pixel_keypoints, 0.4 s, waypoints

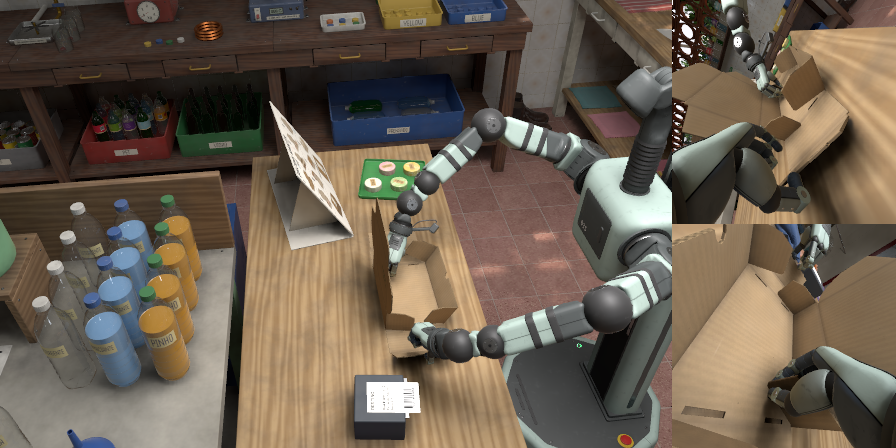R 155 134 1718, -10 72 68, -39 60 -70, 0, tips 13 33 103, 18 43 104, 3 42 103, -10 41 101. L 201 299 1471, -21 67 71, 32 73 -60, 22, tips 16 -16 89, 13 -66 92, 5 -37 63, -9 -33 56. Base. Camera 2069, -5 -75 -65

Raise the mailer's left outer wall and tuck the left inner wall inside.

R560533509555574509553581510t502520491i499490495m501496498r500499500 L598641505585694506577666508t503501500i500500500m500500499r500500500 B500500500
